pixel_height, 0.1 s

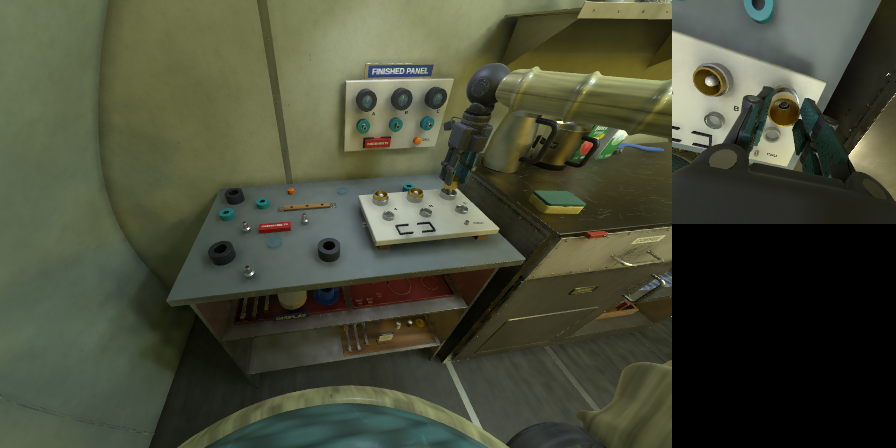R 353 321 604, 0 100 0, 99 0 15, 37. Base. Head -8 40. Camera 437, 0 64 76, 100 0 0

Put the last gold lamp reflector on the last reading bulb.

R453176111500500500497 B500500500
